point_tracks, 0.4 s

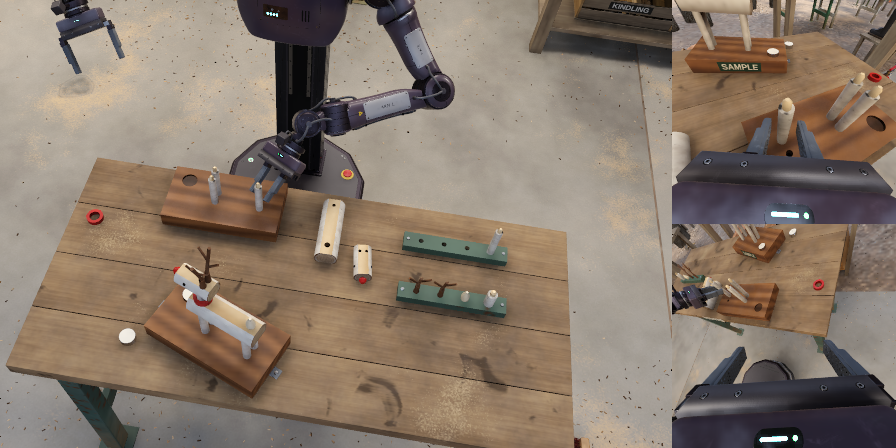R -602 -412 1775, 32 90 31, -95 30 11, 110. L -189 -79 1768, -55 83 7, -78 -54 31, 35. Base. Camera 1547, 6 -55 -83
0: (77.2, 13.8, 1.738)
1: (121.1, 52.1, 1.767)
2: (74.5, 68.8, 1.782)
10: (286.3, 151.9, 1.760)
11: (252.1, 185.9, 1.777)
12: (268.5, 197.5, 1.760)
base: (0.000, 0.000, 0.000)

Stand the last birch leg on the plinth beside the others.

0: (77.6, 13.4, 1.738)
1: (121.4, 51.8, 1.768)
2: (74.8, 68.4, 1.782)
10: (308.8, 142.2, 1.751)
11: (275.0, 177.7, 1.767)
12: (294.7, 189.6, 1.749)
